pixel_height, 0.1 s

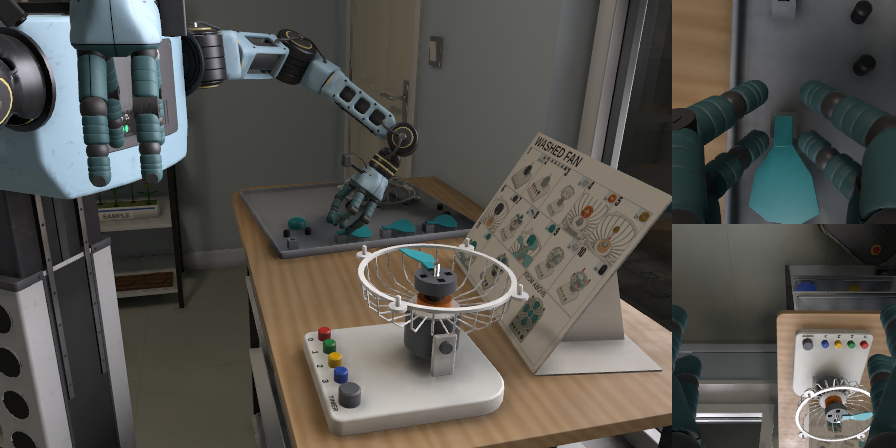R -174 112 487, 0 100 0, -25 0 97, 112, tips 19 -66 131, 19 66 131, -19 66 131, -19 -66 131. L 16 429 1185, -59 78 -20, -33 0 95, 18, tips 18 17 131, 19 -17 131, -19 -18 131, -19 18 131. Base. Camera 483, 0 34 94, 100 -1 0

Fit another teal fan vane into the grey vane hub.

R131148371i500500500 L340224046501499500501i500500500m500500500 B500500500
